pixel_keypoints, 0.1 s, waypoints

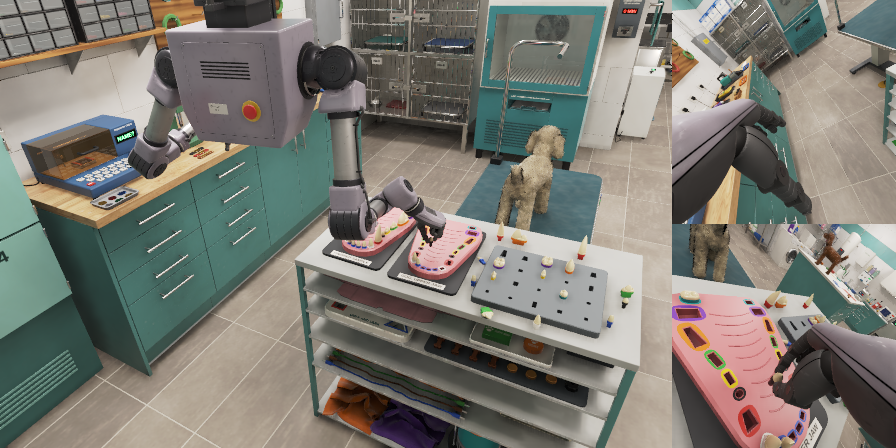R 310 49 1489, 9 84 53, 100 -10 -1, 2, tips 14 34 123, 21 57 125, 5 45 63, -12 43 56, -28 40 51. L -384 -313 1758, 5 85 52, -36 50 -79, 96, tips 15 12 123, 26 -105 124, 5 -106 125, -16 -106 122, -40 -102 103. Base. Camera 922, -5 -85 -52

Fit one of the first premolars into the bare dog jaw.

R587473518585519518588519518t503513496i499486494m500500500r500500500l501499501 L394331500391385500407369500 B500500500
